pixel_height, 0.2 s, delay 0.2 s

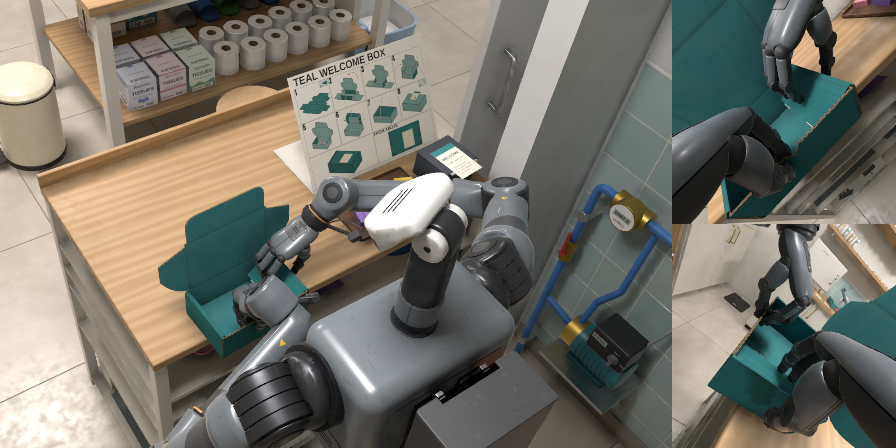R 19 1296 1053, -14 99 -3, -81 -13 -57, 47, tips 17 16 124, 27 80 125, 6 78 124, -15 78 121. L -26 1298 921, 4 100 -5, 45 -6 -89, 0, tips 17 -39 123, 24 -54 125, 6 -51 124, -13 -47 120. Base. Camera 1357, 8 73 68, 99 -10 0

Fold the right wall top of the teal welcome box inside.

R283279034506500492492t500508499i500496500m500498500r500495500 L257321059500500500500t506464480i498525486m500504498r500502499 B500500500
